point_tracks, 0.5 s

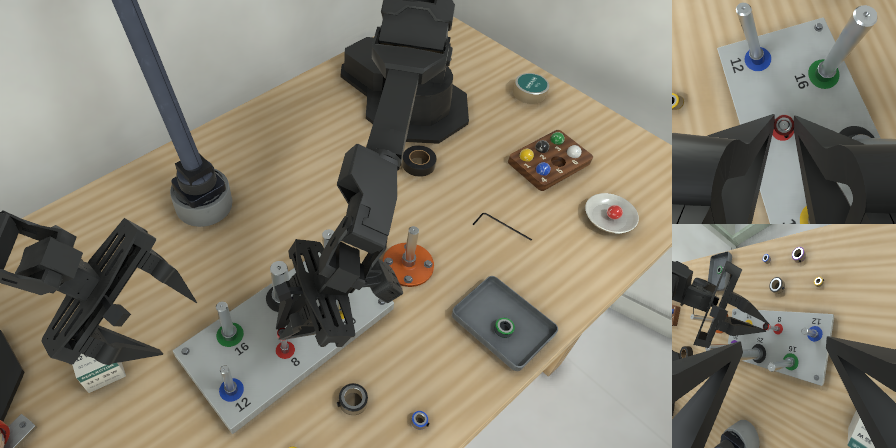R -187 109 664, 59 45 66, -54 84 -10, 66. L -68 144 813, -50 65 57, -30 -75 59, 15. Camera 807, 0 -62 -79
0: (72.5, 278.3, 0.585)
1: (189.3, 287.8, 0.669)
2: (146.0, 353.6, 0.660)
10: (328.4, 275.6, 0.744)
11: (282.3, 317.5, 0.823)
12: (288.7, 339.4, 0.802)

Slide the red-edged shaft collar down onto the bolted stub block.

0: (72.4, 278.3, 0.585)
1: (189.2, 287.7, 0.669)
2: (146.0, 353.6, 0.660)
10: (328.7, 284.4, 0.758)
11: (283.6, 325.4, 0.837)
12: (289.2, 344.7, 0.819)
